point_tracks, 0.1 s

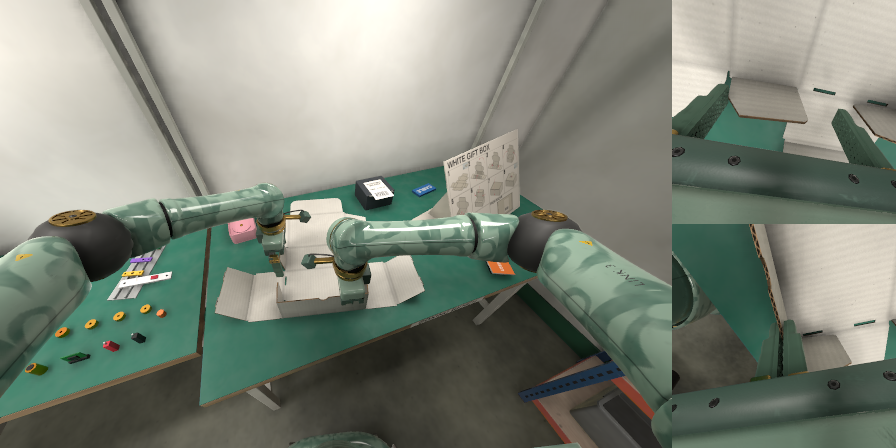R 27 179 548, 0 72 70, -11 -69 71, 2. L -162 94 660, -1 71 70, 11 70 -71, 110. Base. Camera 586, 0 -71 -70
0: (348.4, 267.7, 0.464)
1: (346.9, 300.4, 0.540)
2: (345.6, 292.0, 0.555)
10: (272.3, 226.2, 0.576)
11: (278.4, 273.8, 0.614)
12: (281.3, 238.4, 0.706)
base: (0.000, 0.000, 0.000)

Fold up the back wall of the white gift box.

0: (348.4, 270.5, 0.471)
1: (346.8, 302.1, 0.548)
2: (345.6, 294.4, 0.562)
10: (270.3, 224.6, 0.555)
11: (276.5, 275.0, 0.587)
12: (280.2, 239.4, 0.683)
